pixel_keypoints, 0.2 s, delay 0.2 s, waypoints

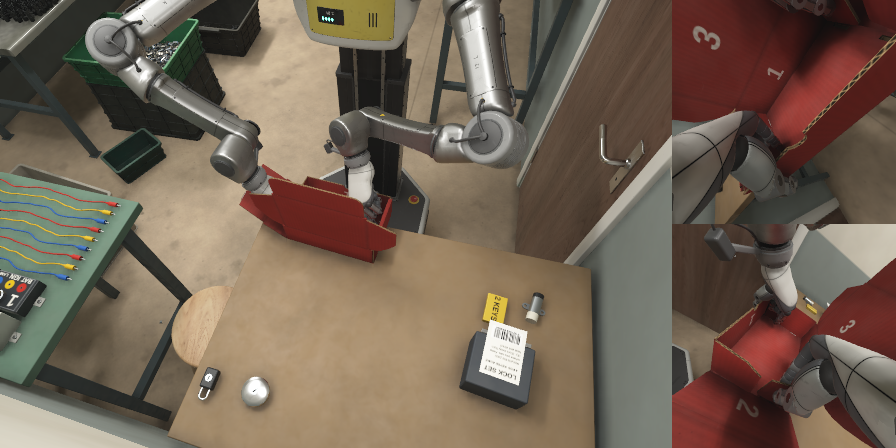R -115 -24 1100, 9 52 85, 91 31 -29, 0, tips 17 42 133, 19 55 135, 7 49 68, -11 47 60. L 105 -42 1123, 53 40 75, 19 -91 36, 27, tips 15 -29 135, 13 -95 138, 7 -47 80, -11 -43 71. Base. Camera 1808, -7 -53 -84

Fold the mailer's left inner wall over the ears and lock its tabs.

R448447500452485500459489501t504527487i505473485m500499501r500500500 L518437469541452477537480477t501499500i505496500m499500500r500500500 B500500500
